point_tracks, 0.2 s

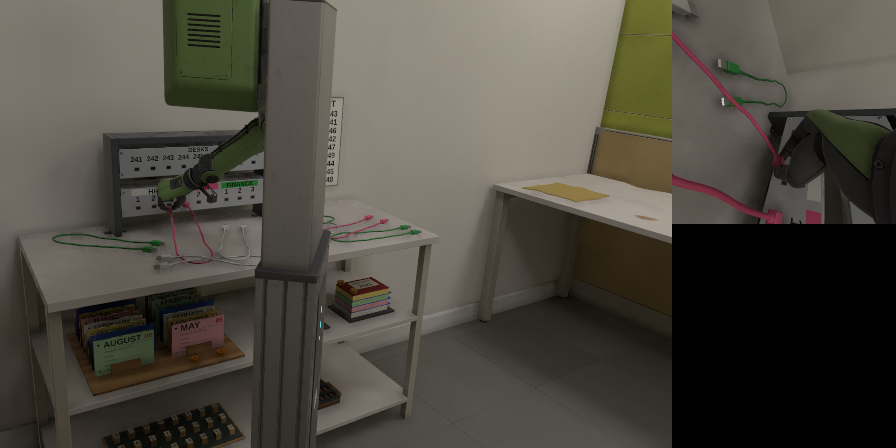R -510 -51 1762, -31 46 83, -93 4 -37, 2, tips 15 34 124, 16 58 125, 7 44 64, -10 43 56. Base. Camera 1352, 7 -95 -30
0: (171.1, 186.1, 1.662)
1: (172.0, 206.1, 1.766)
2: (164.6, 206.3, 1.758)
3: (0.015, 0.034, 0.124)
4: (0.016, 0.058, 0.125)
5: (0.007, 0.044, 0.064)
6: (-0.010, 0.043, 0.056)
base: (0.000, 0.000, 0.000)

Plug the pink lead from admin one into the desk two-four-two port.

0: (169.2, 172.4, 1.638)
1: (167.6, 194.4, 1.739)
2: (160.8, 194.8, 1.730)
3: (0.019, 0.068, 0.107)
4: (0.023, 0.025, 0.107)
5: (0.007, 0.045, 0.063)
6: (-0.010, 0.042, 0.056)
